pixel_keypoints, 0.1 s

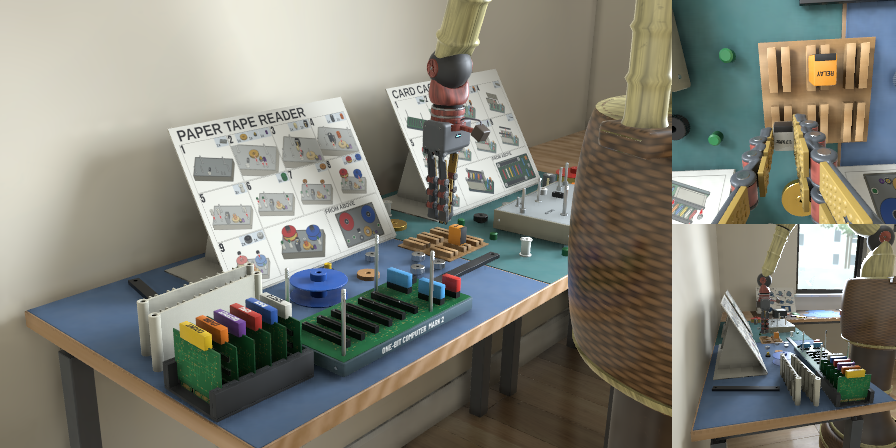R 212 -31 1590, 0 95 32, -69 23 -68, 19. Base. Camera 538, -1 -95 -32

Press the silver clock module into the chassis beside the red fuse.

R608367478608456474603459482 B500500500
